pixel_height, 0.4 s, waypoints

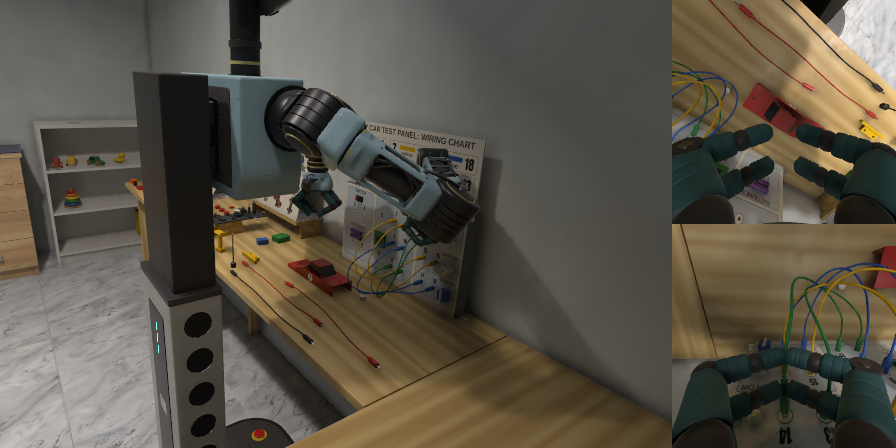R 246 401 1062, 2 100 2, -59 0 81, 0, tips 19 -6 110, 19 8 110, -19 9 109, -19 -9 109. L -37 376 1188, 0 100 0, -95 0 33, 19, tips 19 18 109, 19 -17 109, -19 -17 109, -19 17 109. Base. Camera 593, 2 31 95, 100 -5 0

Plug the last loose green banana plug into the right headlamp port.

R424245192500500500500t500513488i500481482m500482483r500518483 L315217217500500500501t500500500i500500500m500500500r500500500 B500500500
